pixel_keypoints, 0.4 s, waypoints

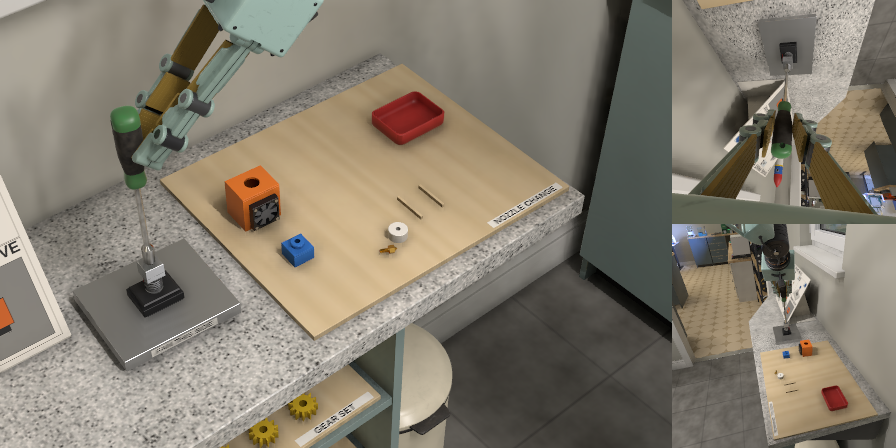R -201 -95 1217, -59 73 34, 39 63 -67, 31. Base. Camera 1053, -1 -72 -70

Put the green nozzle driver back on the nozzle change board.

R373171464311298460316314477 B500500500
